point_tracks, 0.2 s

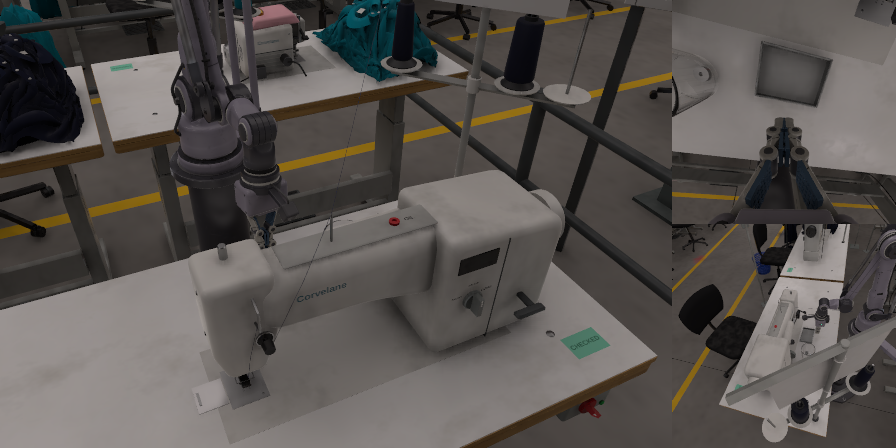R -129 47 1004, -3 83 56, -82 30 -49, 0. Camera 741, 1 -78 -62
0: (260.5, 192.0, 0.937)
1: (268.3, 247.2, 1.009)
2: (258.6, 250.8, 0.999)

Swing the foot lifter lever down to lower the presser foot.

0: (242.4, 188.5, 0.918)
1: (249.3, 249.3, 0.980)
2: (239.8, 252.9, 0.968)
